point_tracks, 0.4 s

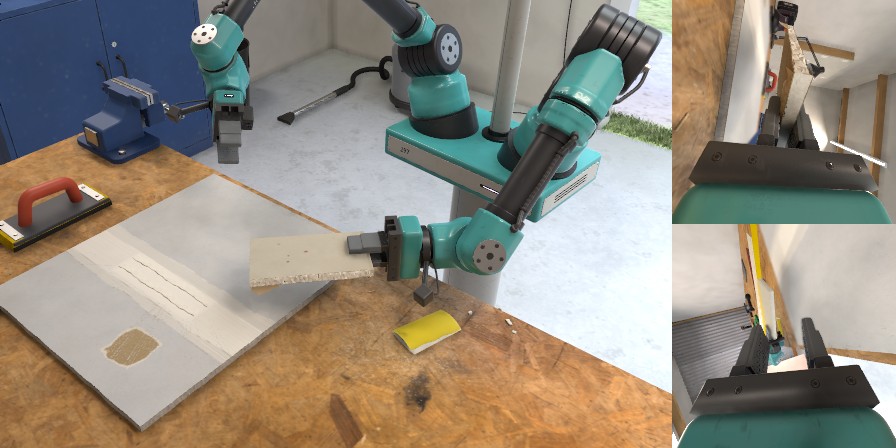R -198 -139 1225, 13 86 -49, -21 50 84, 42. L 31 43 1069, -100 6 -7, -1 -82 -57, 14. Camera 736, 0 -82 -58
0: (225.5, 98.2, 1.284)
1: (229.6, 137.8, 1.199)
2: (227.3, 158.0, 1.252)
10: (427.6, 245.4, 1.077)
11: (354.4, 241.4, 1.059)
12: (354.2, 258.0, 1.079)

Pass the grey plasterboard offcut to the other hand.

0: (221.7, 131.6, 1.290)
1: (217.8, 160.1, 1.186)
2: (218.8, 185.4, 1.231)
10: (370.5, 234.2, 1.104)
11: (298.3, 228.3, 1.091)
12: (298.8, 242.9, 1.109)
